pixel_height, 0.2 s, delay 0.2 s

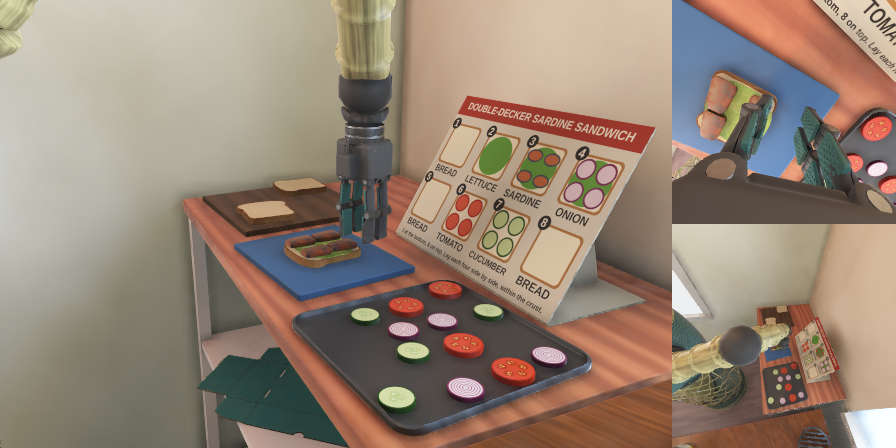R 46 321 955, 0 100 1, 68 1 -73, 40. Base. Camera 394, 0 32 95, 100 0 0

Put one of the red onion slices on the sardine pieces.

R382243077500475500508 B500500500
